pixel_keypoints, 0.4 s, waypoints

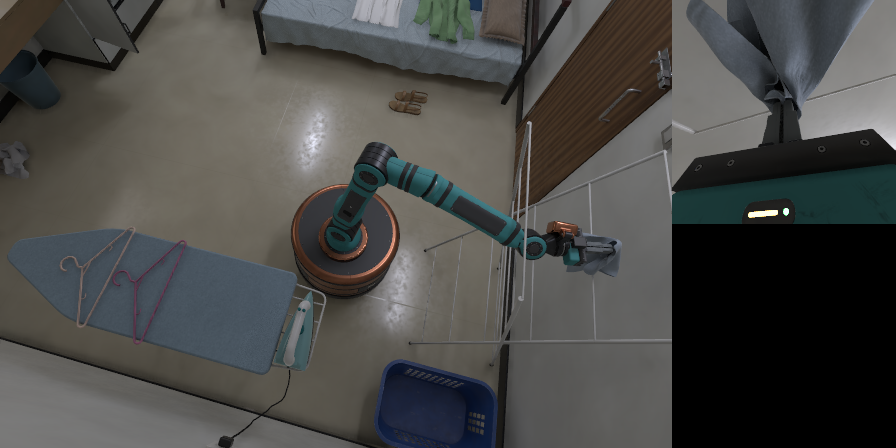R 835 77 1104, 99 6 -15, 11 -91 40, 2. Camera 2223, 2 -40 -92

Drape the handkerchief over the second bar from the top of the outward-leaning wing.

R719530503758538513758533510
